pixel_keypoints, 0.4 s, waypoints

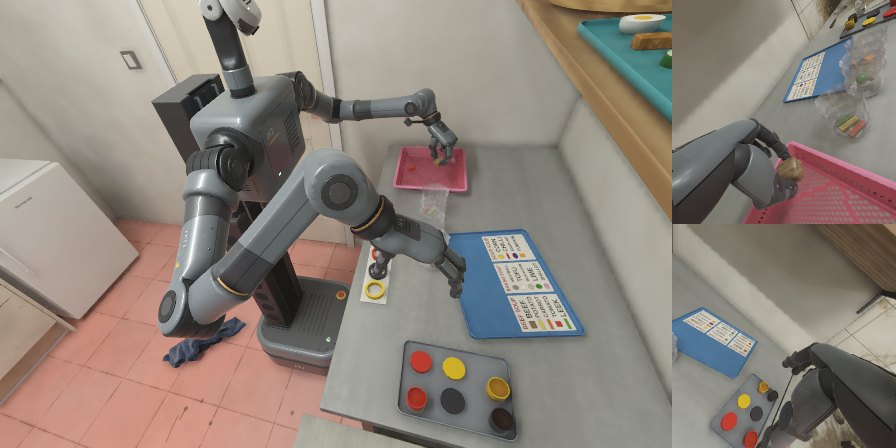R 129 78 498, 13 71 69, 98 3 -22, 96, tips 17 -13 122, 29 106 123, 6 107 125, -18 107 121. L 389 -240 1128, 13 71 69, -69 -44 58, 11, tips 16 -28 123, 25 -66 125, 6 -45 63, -14 -43 56. Base. Camera 780, -13 -71 -69

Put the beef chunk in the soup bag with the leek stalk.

R581490500t500500500 L603387394596433399602435404t502493499i499507498m500500500r500501500
